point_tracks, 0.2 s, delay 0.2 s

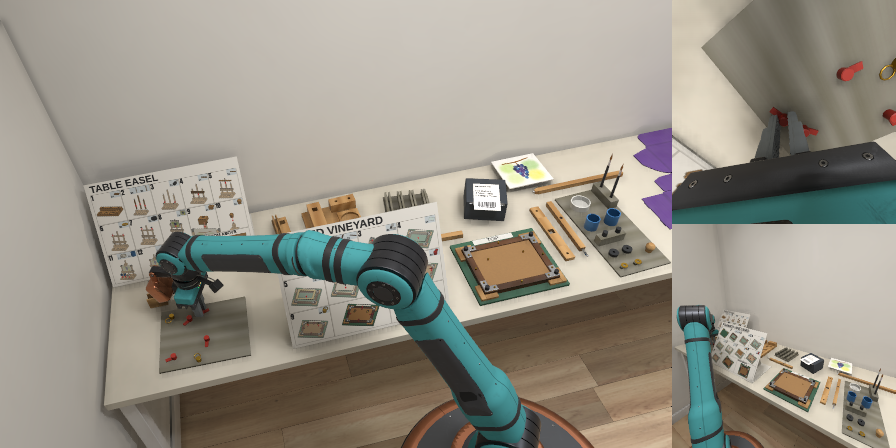R -364 229 1515, 6 71 70, -14 70 -70, 13. Base. Camera 2008, -6 -71 -70
0: (188.0, 279.9, 1.430)
1: (200.9, 303.5, 1.526)
2: (197.1, 313.4, 1.503)
base: (0.000, 0.000, 0.000)

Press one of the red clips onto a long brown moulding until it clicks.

0: (187.6, 262.0, 1.401)
1: (200.4, 289.2, 1.492)
2: (197.6, 295.2, 1.478)
